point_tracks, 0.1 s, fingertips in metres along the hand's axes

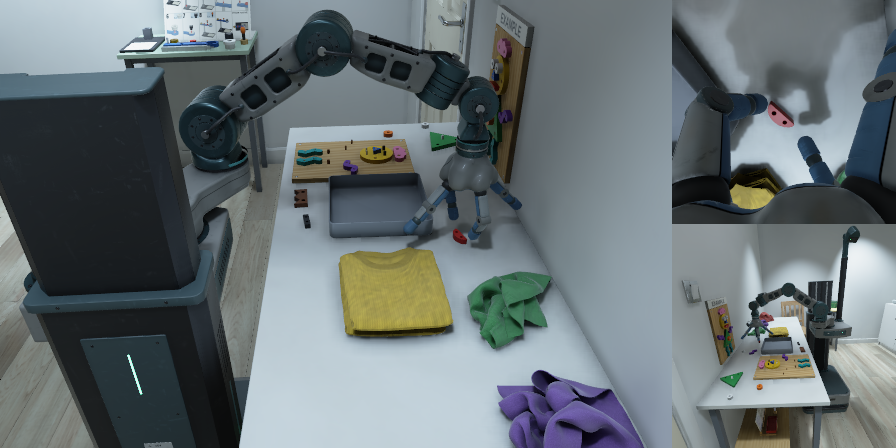R 263 -3 1114, 3 84 54, 32 50 -80, 57, tips 0 -38 158, 124 0 138, 0 38 158, -124 0 139. Base. Camera 644, -3 -84 -54
0: (468.2, 169.1, 1.049)
1: (453.2, 212.3, 1.145)
2: (472.4, 230.9, 1.083)
3 thumb: (0.000, -0.038, 0.158)
4 index: (0.124, 0.000, 0.138)
5 middle: (0.000, 0.038, 0.158)
6 ring: (-0.124, 0.000, 0.139)
base: (0.000, 0.000, 0.000)

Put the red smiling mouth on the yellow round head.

0: (466.7, 173.1, 1.055)
1: (451.8, 215.6, 1.151)
2: (471.0, 234.5, 1.089)
3 thumb: (0.000, -0.038, 0.157)
4 index: (0.124, 0.000, 0.139)
5 middle: (0.000, 0.038, 0.157)
6 ring: (-0.123, 0.000, 0.138)
